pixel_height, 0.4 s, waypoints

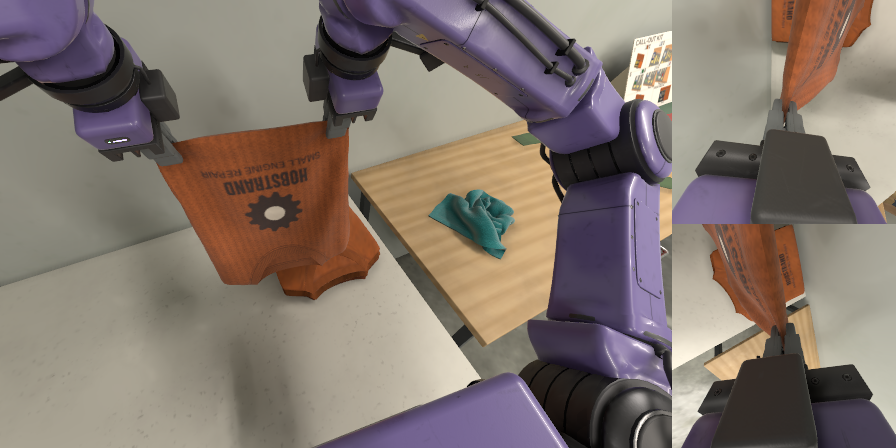R -2 206 364, -14 88 45, -27 -47 84, 8. L -220 205 296, -14 88 45, 27 47 -84, 8. Base. Head -17 50. Camera 649, 0 76 64, 100 0 0

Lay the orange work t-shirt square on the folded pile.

R416141422500483500499 L269185423500483500499
